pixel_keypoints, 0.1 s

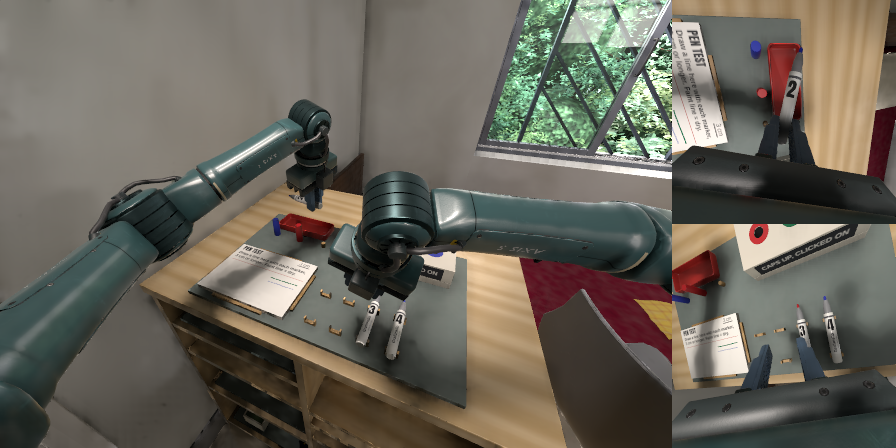R 44 98 414, -5 52 85, 89 41 -19, 35. L -52 -51 619, -3 64 77, 65 -57 50, 14. Base. Camera 422, 0 -83 -55

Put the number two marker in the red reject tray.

R530564509514603501547622487 L485417566481472544478478552 B500500500
